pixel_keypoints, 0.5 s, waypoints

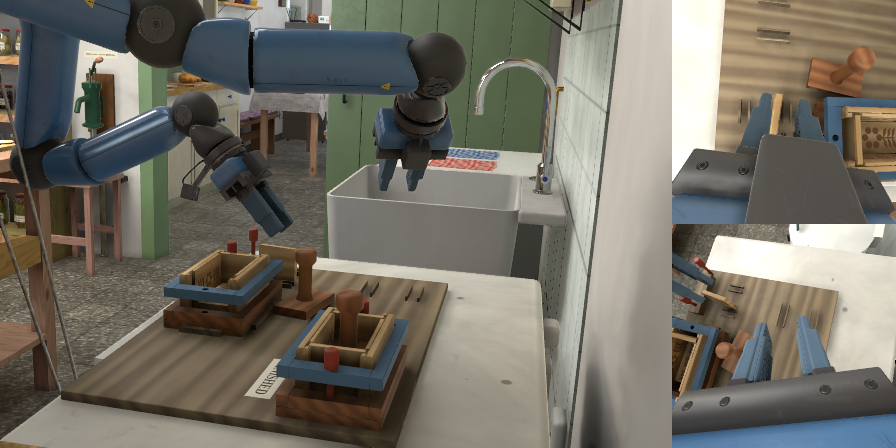R 88 -64 1110, -13 56 82, 99 0 16, 30. L -92 0 1241, 61 79 -7, -36 19 -91, 28. Base. Camera 397, 4 -97 -23

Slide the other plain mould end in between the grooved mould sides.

R578348500 L398416504436508505449500505 B500500500
